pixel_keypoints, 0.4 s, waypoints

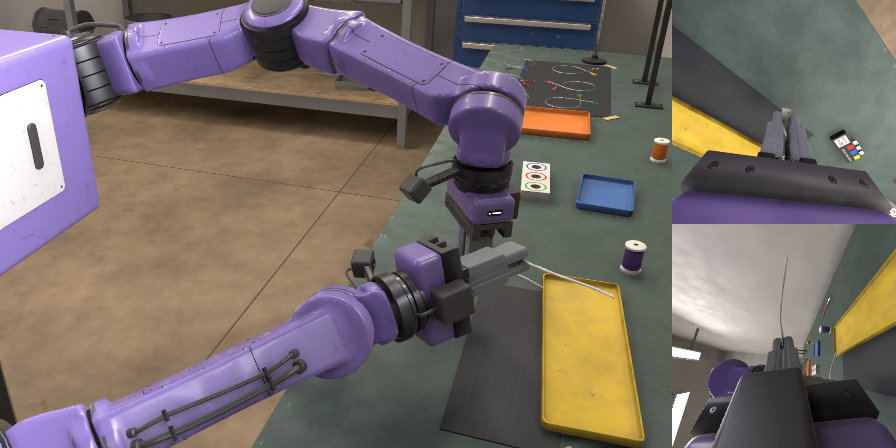R 184 36 741, 90 -32 31, 21 92 34, 4. L 170 61 886, 0 88 47, -20 -46 87, 10. Camera 1381, 0 -88 -47

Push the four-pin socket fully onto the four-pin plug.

R575610500672538501675562499 L640419491629547483641557495
